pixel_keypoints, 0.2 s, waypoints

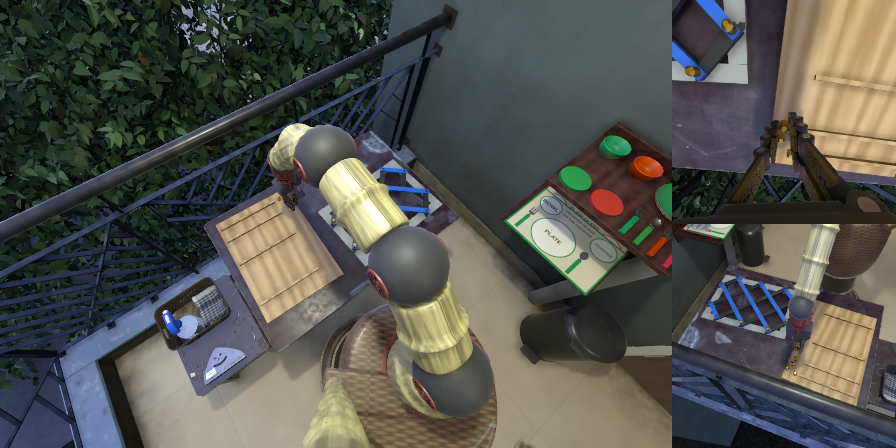R -172 -83 1118, -1 42 91, -72 63 -30, 14. Base. Camera 1682, 0 -43 -90

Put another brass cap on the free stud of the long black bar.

R465432505470456502466460506 B500500500
